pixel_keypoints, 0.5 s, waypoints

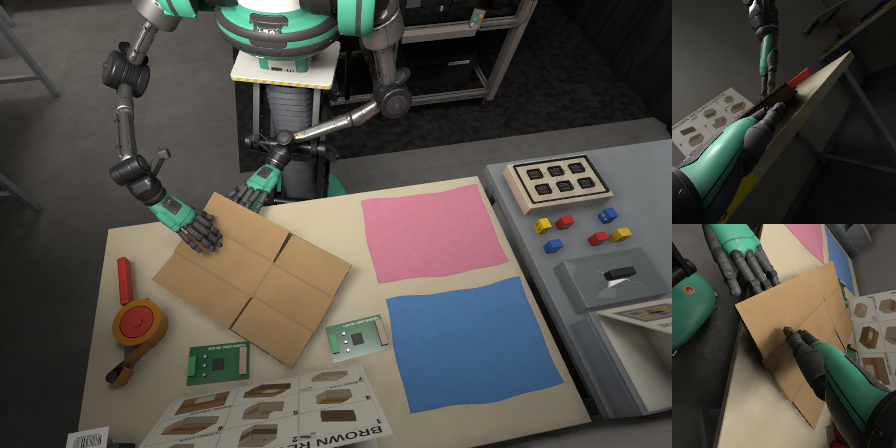R -407 18 1003, -24 57 78, 93 37 2, 29, tips 56 104 74, 27 143 97, 5 153 102, -18 145 97, -39 121 88. L -250 -49 1123, -25 83 50, 42 -37 83, 29, tips 56 -104 74, 26 -144 97, 2 -152 104, -16 -144 96, -39 -120 89. Base. Camera 1711, 0 -51 -86

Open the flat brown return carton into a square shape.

R348472516342506514353513516t500500500i502492509m511477519l499502497 L424423503423473504412482497t500501500i500500500m501491486r494493491l500498497
